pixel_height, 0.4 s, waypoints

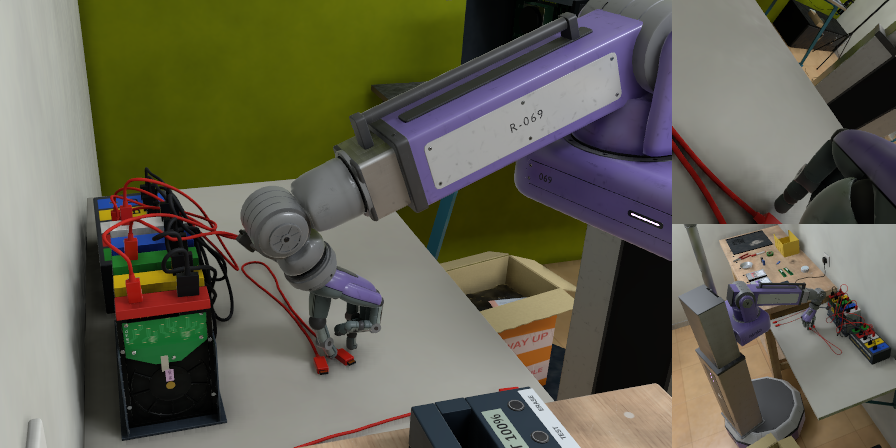R 18 585 854, 1 100 -10, 79 5 61, 5, tips 15 31 122, 15 65 123, 6 37 87, -9 32 78, -18 33 70. Base. Camera 604, 1 43 90, 100 -2 0

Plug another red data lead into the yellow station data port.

R341349011500500500499t500500500i499499500m500500500r500500500l500500501 B500500500
